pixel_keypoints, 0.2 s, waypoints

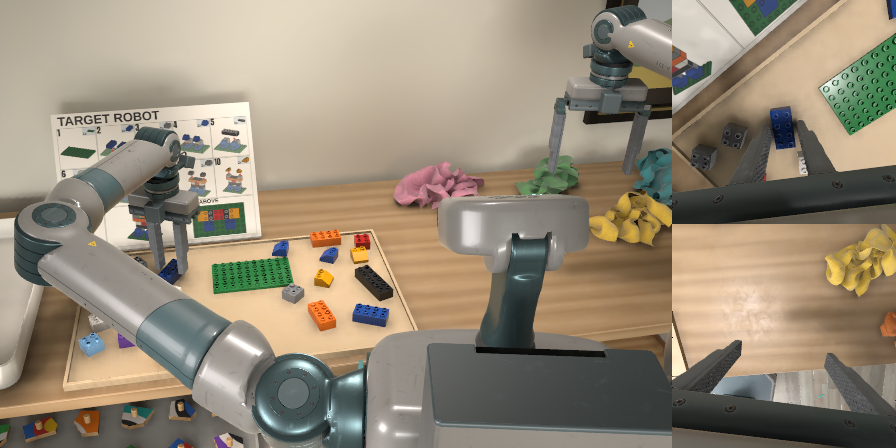R 477 -109 1342, -1 86 52, 100 3 -3, 128. L -332 81 1444, -1 86 52, 96 16 -24, 40. Base. Camera 859, 1 -86 -52

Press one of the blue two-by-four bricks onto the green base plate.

R764322500711410500791414500 L329488504349568504323559504 B500500500
